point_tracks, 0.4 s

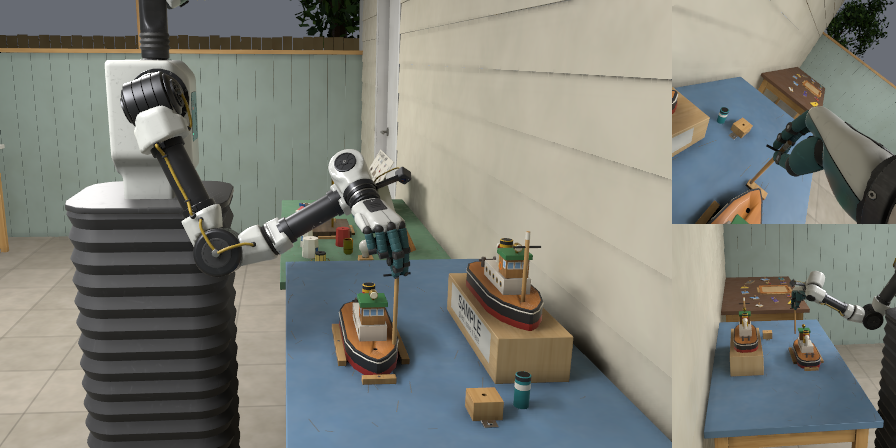R 111 81 1217, 20 98 0, 29 -6 -95, 1, tips 16 36 124, 24 52 125, 6 53 126, -10 42 59, -21 41 54. Base. Camera 577, 1 -97 -24
0: (383.4, 202.7, 1.218)
1: (394.8, 268.3, 1.228)
2: (399.2, 268.3, 1.207)
3: (0.016, 0.036, 0.124)
4: (0.024, 0.052, 0.125)
5: (0.006, 0.053, 0.126)
6: (-0.010, 0.042, 0.059)
7: (-0.021, 0.041, 0.054)
base: (0.000, 0.000, 0.000)

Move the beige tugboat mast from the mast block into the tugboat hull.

0: (369.2, 204.1, 1.257)
1: (377.9, 268.3, 1.262)
2: (379.4, 268.5, 1.242)
3: (0.015, 0.042, 0.122)
4: (0.023, 0.050, 0.124)
5: (0.006, 0.049, 0.124)
6: (-0.010, 0.041, 0.060)
7: (-0.021, 0.041, 0.053)
